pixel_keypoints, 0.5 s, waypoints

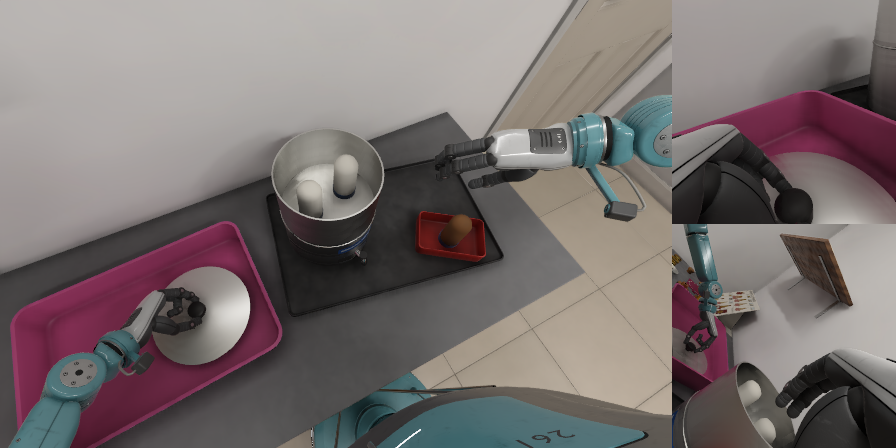R 191 -71 466, -45 20 87, -89 -19 -41, 54, tips 15 12 124, 21 81 126, 4 81 125. L -299 181 639, 51 23 83, 30 86 -42, 17, tips 15 -25 124, 15 -69 125, 7 -44 72. Base. Camera 707, 2 -44 -90

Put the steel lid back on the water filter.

R702379500638437498605421502t500500500i500500500m500500500 L271611365343621391343605383t501485496i502515496m500500494
